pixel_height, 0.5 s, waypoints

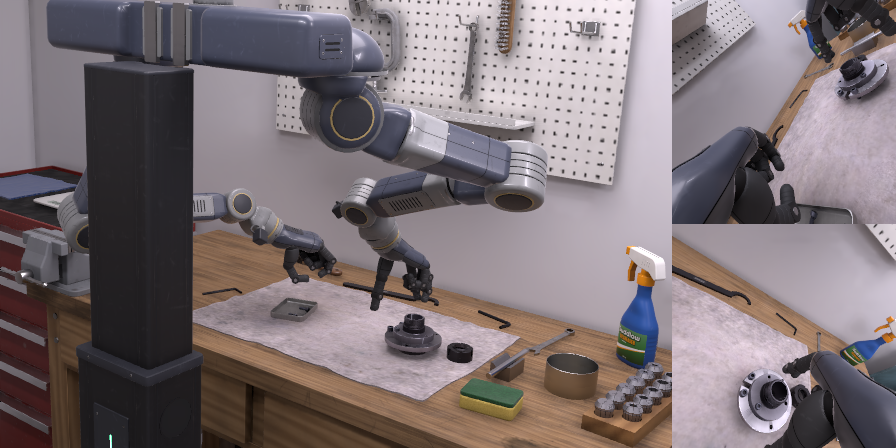R 146 566 1581, 0 100 0, 80 0 60, 96, tips 15 -12 123, 23 103 125, 6 106 125, -10 40 66, -22 39 60. L -19 595 1758, 27 95 15, -94 30 -18, 9, tips 18 -30 106, 18 -64 108, 6 -44 74, -10 -40 66, -21 -39 60. Base. Camera 677, 1 26 97, 100 -4 0

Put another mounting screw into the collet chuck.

R398299111t500499501i500503499m500500500r500500500l499500501 L283282069481450515499t500499500i500500500m500501499r500500499l500500500 B500500500
